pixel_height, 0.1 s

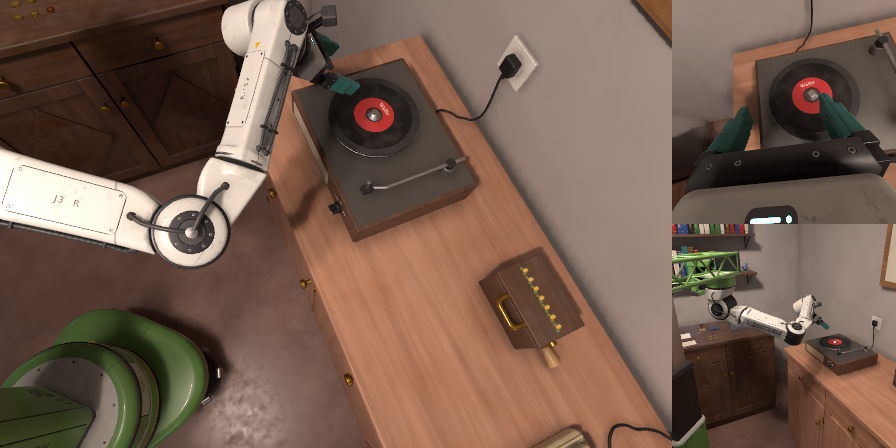R 56 633 568, 69 66 29, 39 0 -92, 94. Camera 846, 7 94 34, 100 -7 0

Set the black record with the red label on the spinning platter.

R337066218500500500500
